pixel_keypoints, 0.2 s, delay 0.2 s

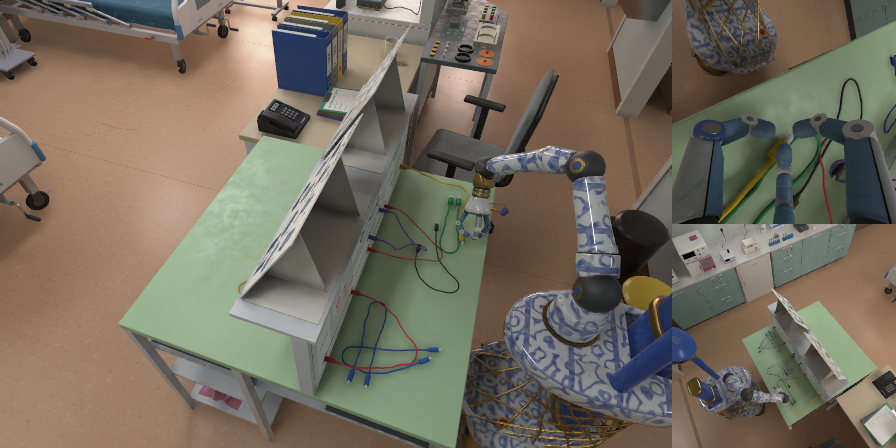R 484 51 1482, -11 97 21, -93 -3 -37, 22, tips 0 -19 132, 17 9 133, -16 10 133. Base. Camera 1185, 0 -66 -75

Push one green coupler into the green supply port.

R645465492641515494629513494t500500500i501501500m499500500
